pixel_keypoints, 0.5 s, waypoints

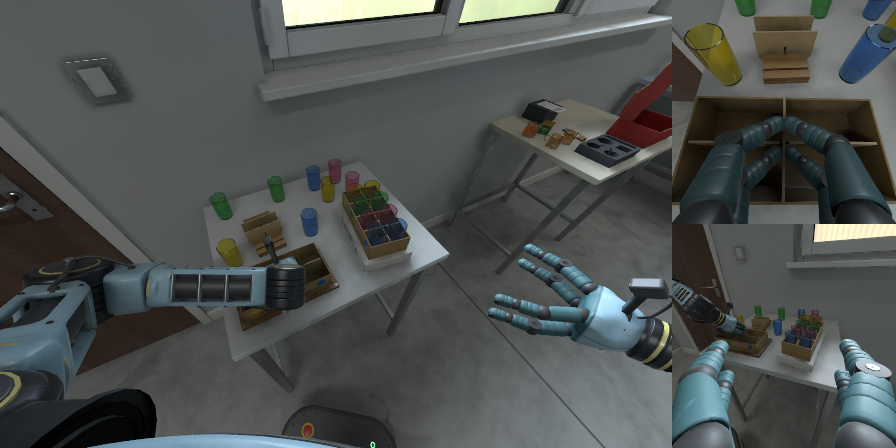R 297 94 402, -69 -37 62, 71 -52 48, 112, tips 19 -66 131, 19 66 131, -19 66 131, -19 -66 131. L -144 121 629, -27 7 96, 90 -35 27, 0, tips 19 6 130, 19 -7 130, -19 -8 131, -19 8 131. Base. Camera 628, 0 -66 -75

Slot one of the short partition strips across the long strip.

R781653500663624500692549500 L446582513447570511440574511t500503499i500497499m500499499r500501499 B500500500
